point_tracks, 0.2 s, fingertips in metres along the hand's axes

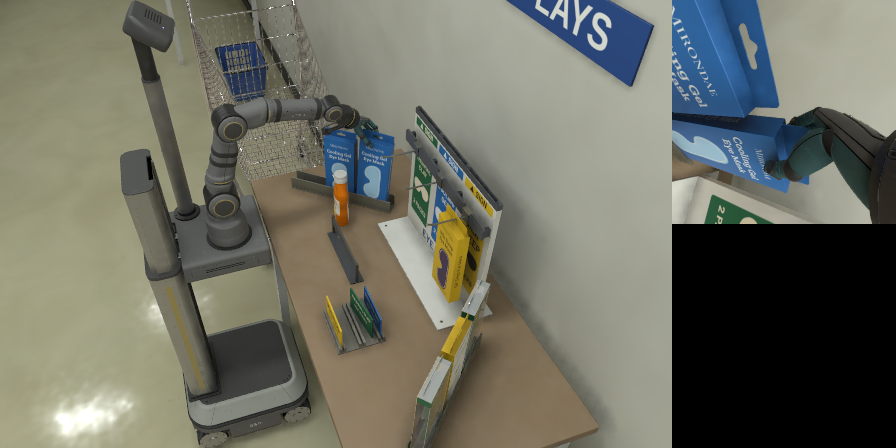R 122 -270 1867, 54 75 37, 41 -63 66, 29, tips 13 18 104, 20 59 106, 6 59 105. Base. Camera 1344, -3 -73 -68
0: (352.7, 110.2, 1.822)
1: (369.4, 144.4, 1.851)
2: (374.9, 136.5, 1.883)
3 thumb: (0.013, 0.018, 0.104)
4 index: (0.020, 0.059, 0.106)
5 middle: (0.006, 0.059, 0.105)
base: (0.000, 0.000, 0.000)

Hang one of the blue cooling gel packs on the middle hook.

0: (352.5, 104.9, 1.810)
1: (370.2, 138.2, 1.843)
2: (374.0, 132.8, 1.865)
3 thumb: (0.013, 0.031, 0.101)
4 index: (0.019, 0.052, 0.104)
5 middle: (0.005, 0.053, 0.103)
